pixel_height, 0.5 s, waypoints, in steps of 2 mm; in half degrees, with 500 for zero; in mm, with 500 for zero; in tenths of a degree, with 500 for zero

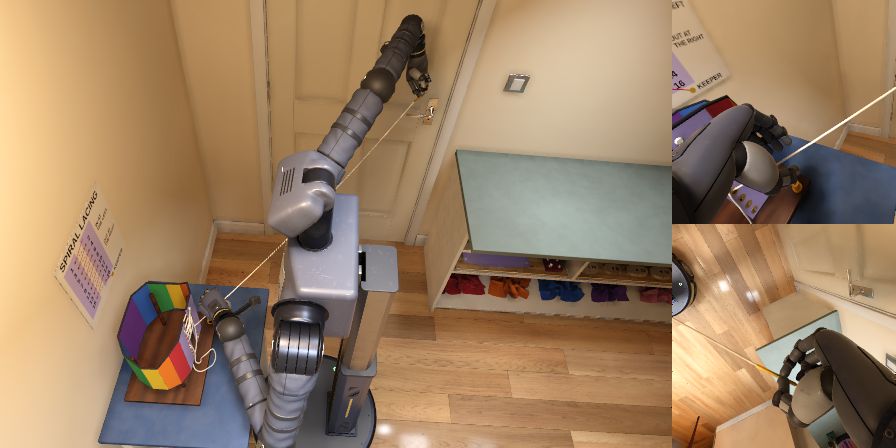R 362 993 1316, 47 56 -69, -8 80 60, 0, tips 18 38 106, 19 52 108, 7 44 65, -10 43 58, -22 41 52. L -256 1391 754, 1 89 45, 71 31 -63, 27, tips 15 -26 124, 21 -68 125, 4 -67 125, -12 -68 122, -28 -70 109. Base. Camera 1600, 6 79 61, 100 -7 0

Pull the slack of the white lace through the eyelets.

R423096304t500503498i500497498m500500500r500499501l500500500 L222300099500499501493t500497500i500504500m500505500r500506500l500505500 B500500500
